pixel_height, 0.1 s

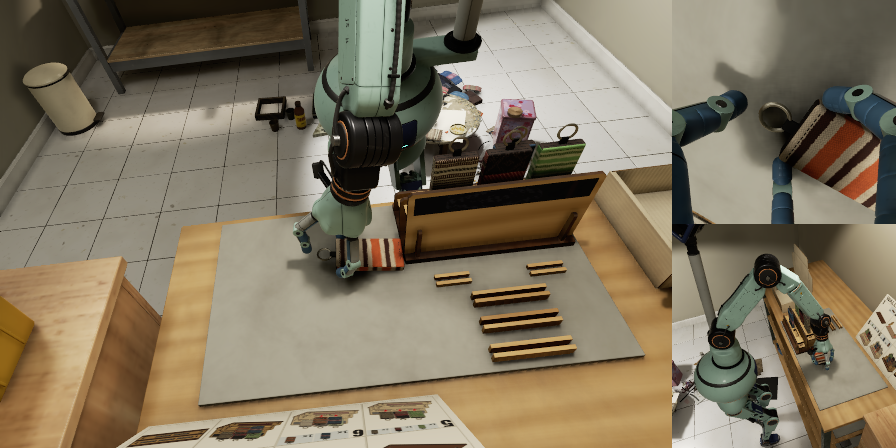R -58 571 420, -28 96 0, 96 28 -2, 68, tips 0 -40 146, 38 19 146, -39 21 147. Base. Camera 612, -6 76 64, 100 8 0

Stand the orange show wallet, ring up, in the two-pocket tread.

R329244054500500490498t500498500i499502500m506501500 B500500500
